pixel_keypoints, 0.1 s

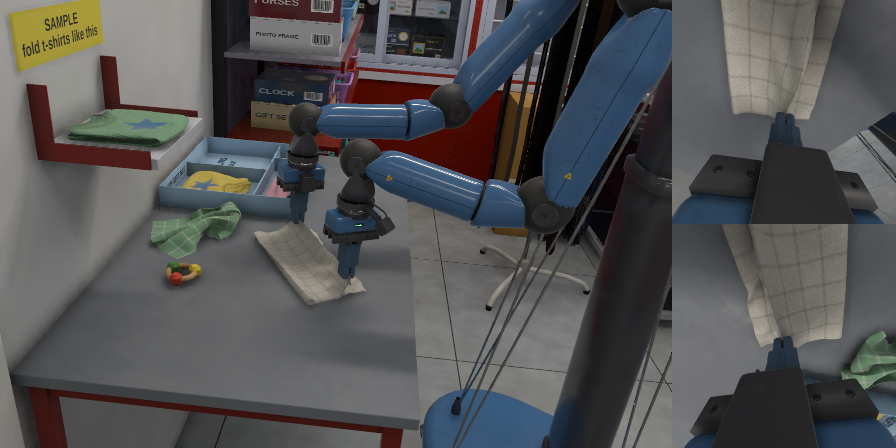R -87 -17 1345, -11 90 41, -90 9 -43, 2. L 20 89 1141, -11 90 41, 90 -9 43, 2. Base. Camera 1443, 7 -90 -43

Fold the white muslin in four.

R465420504465493503459494505 L517490504514573504506574506 B500500500
